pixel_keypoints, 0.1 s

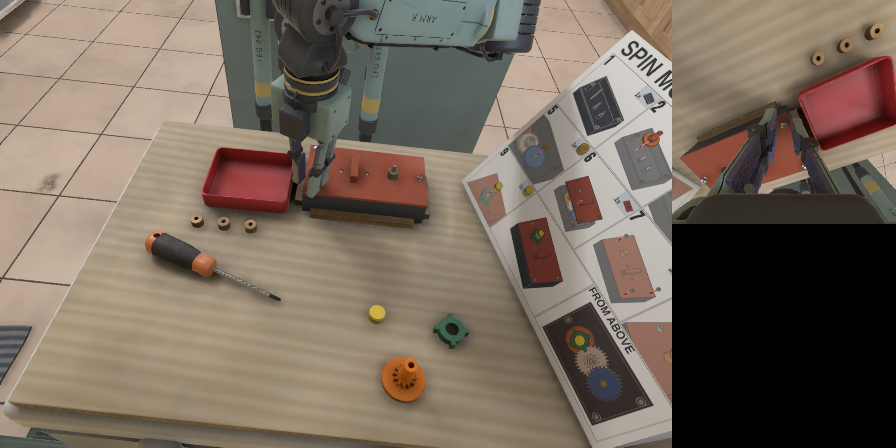R -40 -71 604, -7 62 78, -87 -42 25, 19. Base. Camera 516, 7 -63 -78

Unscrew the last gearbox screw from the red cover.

R474330514483441511460424511
